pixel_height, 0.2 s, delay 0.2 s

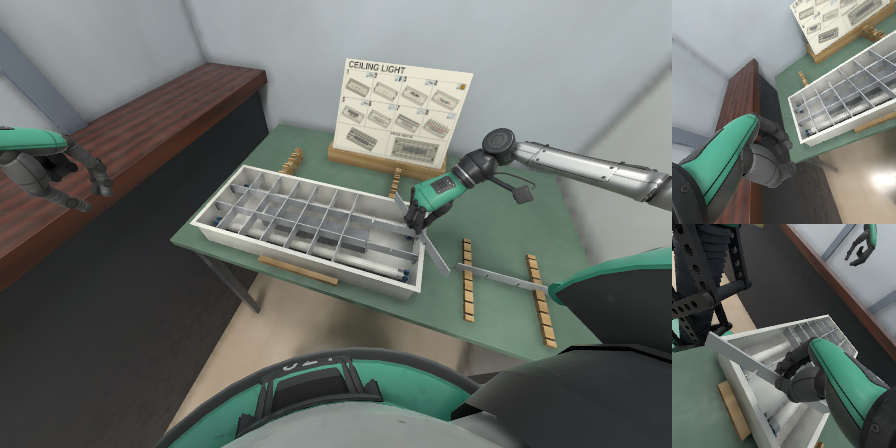R 206 435 327, -6 100 -4, -97 -7 -25, 0, tips 15 42 124, 25 53 125, 6 54 125, -10 43 56, -22 42 51. L -384 254 249, 0 100 0, -15 0 -99, 18, tips 15 -30 124, 24 -63 125, 6 -64 125, -10 -40 66, -21 -40 59. Base. Head -12 51. Camera 594, 0 79 61, 100 -1 0

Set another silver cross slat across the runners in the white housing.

R380218146502552500500t506540475i493479489m498480488r500500500l500500500 L089195341500500500499t500501500i500500500r500500499l500500500
